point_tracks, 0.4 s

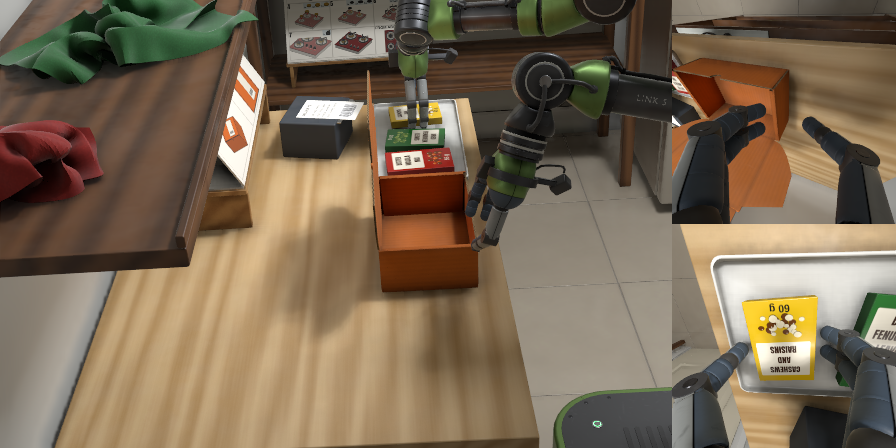R 156 -226 2049, 8 81 58, 6 57 -82, 79, tips 0 -49 146, 12 47 146, -12 48 147. L 202 2 1457, -24 59 77, -11 77 -63, 40, tips 0 29 146, 12 -28 147, -12 -28 147. Base. Camera 912, -8 -85 -52
0: (411.6, 53.9, 1.980)
1: (410.6, 97.1, 2.090)
2: (416.8, 121.4, 2.009)
3: (0.000, -0.049, 0.146)
4: (0.012, 0.047, 0.146)
5: (-0.012, 0.048, 0.147)
10: (510.6, 171.0, 1.365)
11: (478.2, 241.5, 1.438)
12: (479.1, 208.4, 1.476)
13: (0.000, 0.029, 0.146)
14: (0.012, -0.028, 0.147)
15: (-0.012, -0.028, 0.147)
base: (0.000, 0.000, 0.000)

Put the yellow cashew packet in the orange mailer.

0: (411.6, 55.1, 1.981)
1: (411.4, 100.5, 2.082)
2: (416.3, 119.8, 2.019)
3: (0.000, -0.037, 0.145)
4: (0.012, 0.038, 0.146)
5: (-0.012, 0.039, 0.146)
10: (509.9, 171.2, 1.365)
11: (477.8, 241.6, 1.438)
12: (478.6, 208.4, 1.476)
14: (0.012, -0.028, 0.146)
